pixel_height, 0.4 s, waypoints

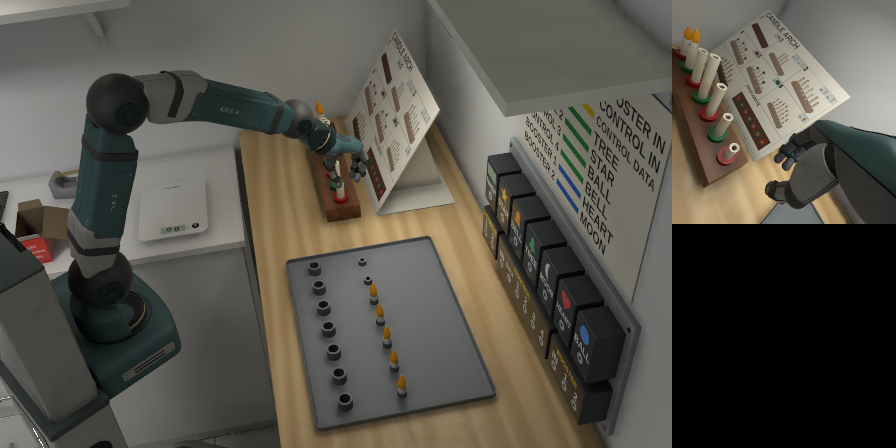R -49 977 1328, 0 100 1, 83 -1 55, 26, tips 15 27 124, 24 67 126, 6 67 125. Base. Camera 1131, -5 64 77, 100 7 0

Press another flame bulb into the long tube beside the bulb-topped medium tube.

R362235117499531501501t500500500i499501500m500500500 B500500500
